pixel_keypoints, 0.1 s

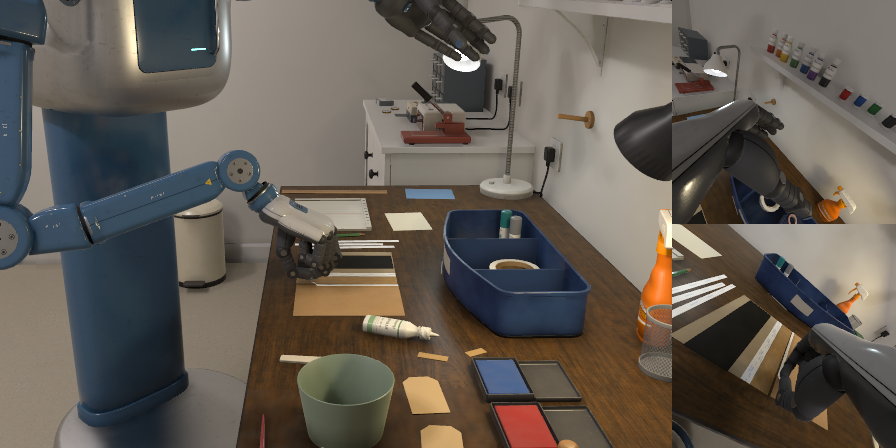R -49 115 1448, 6 95 32, 100 -6 -1, 0, tips 22 58 154, 27 74 157, 9 64 89, -15 61 80, -31 60 72. L 258 -346 1333, 69 70 -20, -48 23 -85, 136, tips 21 15 175, 30 -148 177, 6 -149 178, -18 -150 173, -40 -147 146. Camera 595, 0 -95 -33

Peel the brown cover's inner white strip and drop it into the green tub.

R482485496481569496490568496t505517491i504484490m500500500r500500500l501500500 L589165500621225500647225500
